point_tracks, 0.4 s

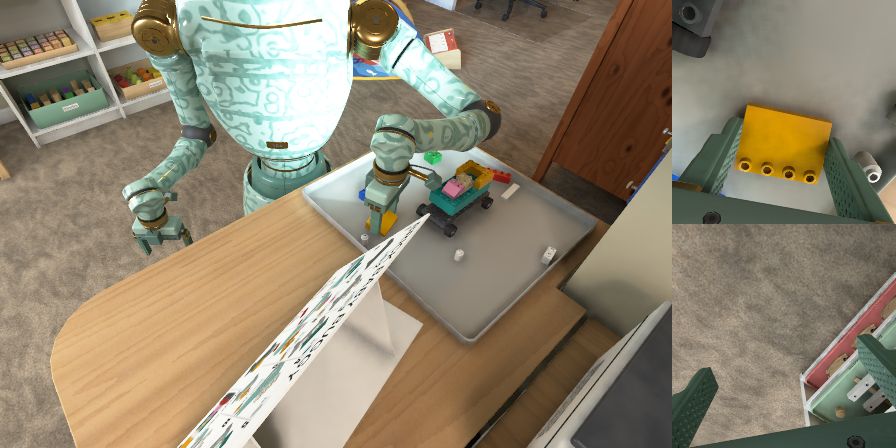R -460 74 1115, -1 67 74, 100 2 0, 110. L 103 -12 871, -1 67 74, -54 62 -57, 62. Base. Camera 1440, 1 -67 -74
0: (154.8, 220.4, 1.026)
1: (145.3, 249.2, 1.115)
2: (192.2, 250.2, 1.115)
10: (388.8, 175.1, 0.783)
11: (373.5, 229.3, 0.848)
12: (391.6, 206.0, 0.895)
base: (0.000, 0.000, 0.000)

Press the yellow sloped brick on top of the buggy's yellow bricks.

0: (154.8, 220.3, 1.026)
1: (145.3, 249.1, 1.115)
2: (192.2, 250.1, 1.115)
10: (396.9, 159.6, 0.760)
11: (383.0, 215.3, 0.827)
12: (396.3, 194.4, 0.870)
